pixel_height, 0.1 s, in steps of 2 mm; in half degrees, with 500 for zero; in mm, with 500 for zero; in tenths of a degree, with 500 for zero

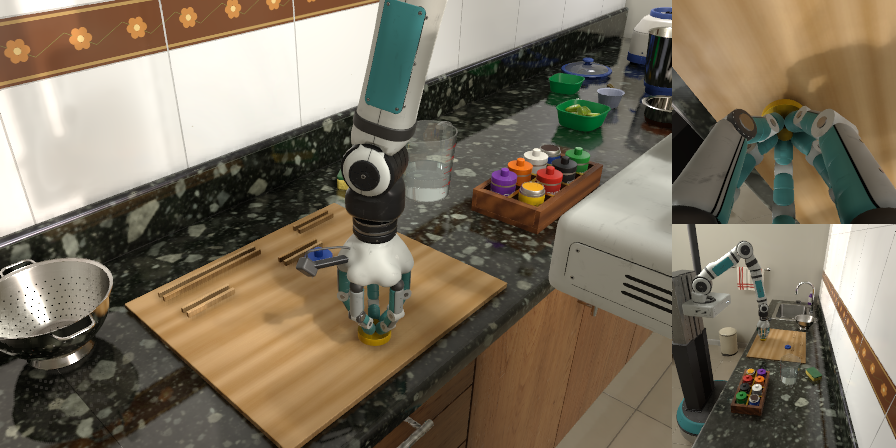R 39 571 699, 0 100 0, 58 0 82, 13, tips 0 -14 148, 14 -4 148, 9 12 148, -9 11 148, -13 -4 147. Base. Camera 1463, -2 50 86, 100 3 0

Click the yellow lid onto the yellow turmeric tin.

R376308454500500500487t500510494i487504492m491488491r509489491l512504492
